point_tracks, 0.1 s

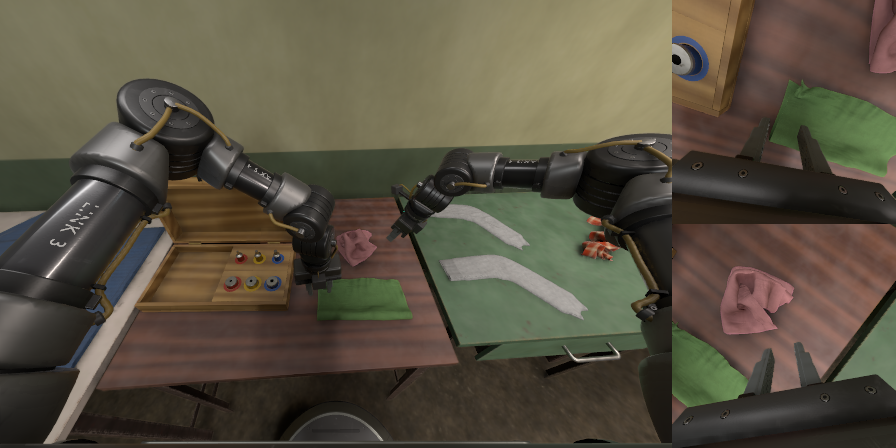R 186 32 720, -27 51 82, 62 -55 55, 29. L -45 178 614, 0 70 71, 99 -11 11, 40. Base. Head 0 45. Camera 632, 0 -71 -71
0: (413.4, 212.5, 0.622)
1: (389.0, 237.5, 0.707)
2: (396.4, 228.7, 0.734)
10: (315.9, 262.6, 0.529)
11: (329.5, 286.3, 0.618)
12: (307.8, 289.4, 0.611)
base: (0.000, 0.000, 0.000)
head: (0.000, 0.784)

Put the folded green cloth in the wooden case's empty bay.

0: (413.4, 212.5, 0.622)
1: (389.1, 237.5, 0.707)
2: (396.4, 228.7, 0.734)
10: (316.4, 263.4, 0.526)
11: (329.7, 288.2, 0.613)
12: (307.7, 289.1, 0.611)
head: (0.002, 0.785)
